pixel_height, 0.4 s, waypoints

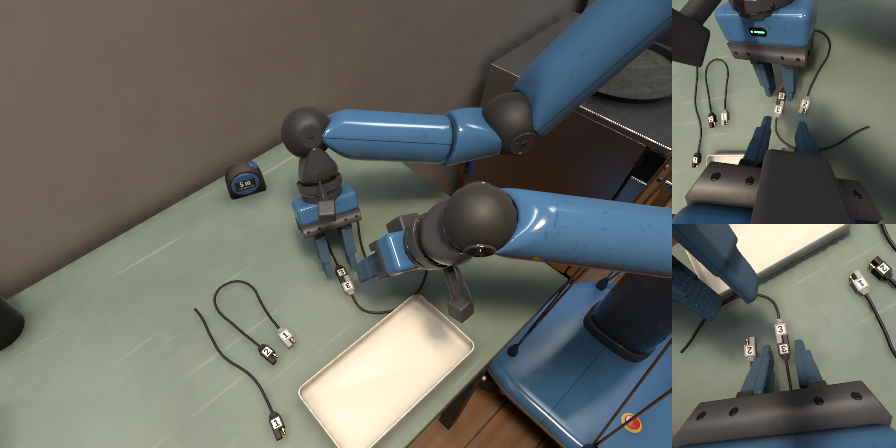R -23 613 409, 17 88 -44, -93 0 -36, 31. L 34 556 361, -44 85 29, 86 31 41, 36. Camera 636, -4 78 63, 100 5 0

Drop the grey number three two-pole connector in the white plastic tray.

R339265018500500500500 L376267080
